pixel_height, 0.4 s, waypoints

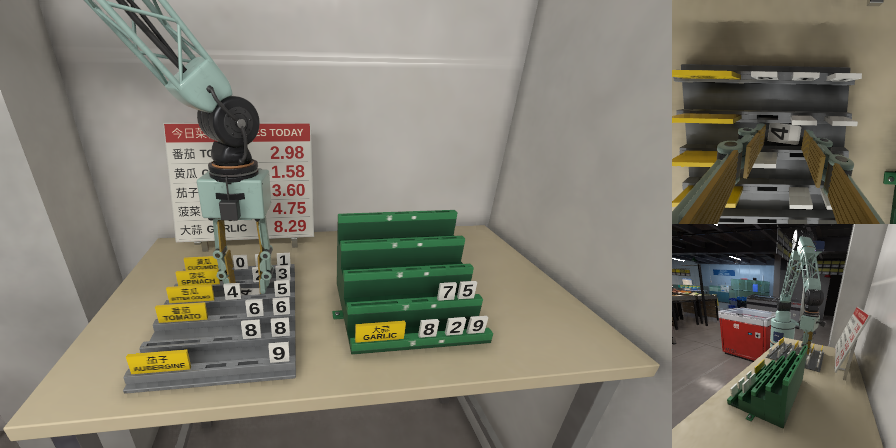R -191 416 610, 0 100 0, 100 0 0, 59. Base. Camera 456, 1 41 91, 100 -1 0

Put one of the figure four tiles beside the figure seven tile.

R246285024 B500500500
